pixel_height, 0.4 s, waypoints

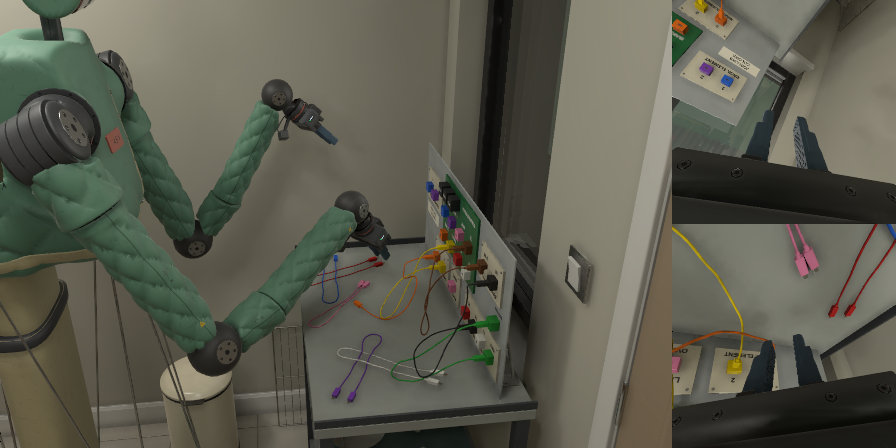R 108 866 1602, 40 84 37, -69 0 73, 23. L -27 616 1843, 71 69 15, -40 20 90, 24. Base. Camera 983, -1 44 90, 100 2 0

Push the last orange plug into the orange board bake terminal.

R363259116501434501500 L330139367 B500500500
